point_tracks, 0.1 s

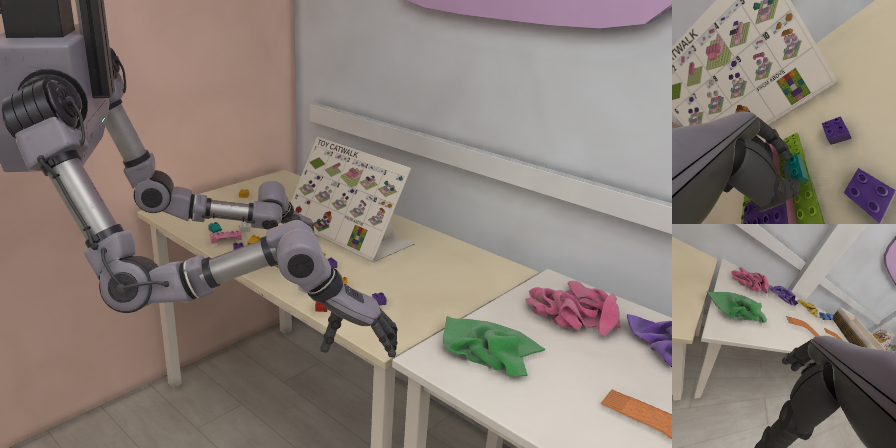R 39 223 1248, -1 91 41, 99 -4 11, 96, tips 15 -12 123, 26 105 124, 5 106 125, -16 106 122, -40 102 103. L -102 74 2006, 0 91 41, -62 32 -72, 14, tips 16 -26 124, 22 -65 125, 5 -45 63, -12 -43 56, -28 -41 51. Base. Camera 910, 1 -91 -41
0: (357.5, 287.0, 1.199)
1: (324.8, 345.5, 1.241)
2: (386.8, 341.8, 1.254)
3: (0.015, -0.012, 0.123)
4: (0.026, 0.105, 0.124)
5: (0.005, 0.106, 0.125)
6: (-0.016, 0.106, 0.122)
7: (-0.040, 0.102, 0.103)
10: (300.1, 210.9, 1.957)
11: (297.0, 250.0, 1.993)
12: (304.5, 246.1, 2.018)
13: (0.016, -0.026, 0.124)
14: (0.022, -0.065, 0.125)
15: (0.005, -0.045, 0.063)
16: (-0.012, -0.043, 0.056)
17: (-0.028, -0.041, 0.051)
base: (0.000, 0.000, 0.000)

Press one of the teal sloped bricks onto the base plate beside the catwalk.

0: (357.6, 286.8, 1.199)
1: (325.0, 345.4, 1.242)
2: (387.0, 341.6, 1.254)
10: (300.2, 211.0, 1.958)
11: (298.7, 249.3, 1.999)
12: (303.2, 247.0, 2.014)
13: (0.023, -0.062, 0.110)
14: (0.019, -0.030, 0.108)
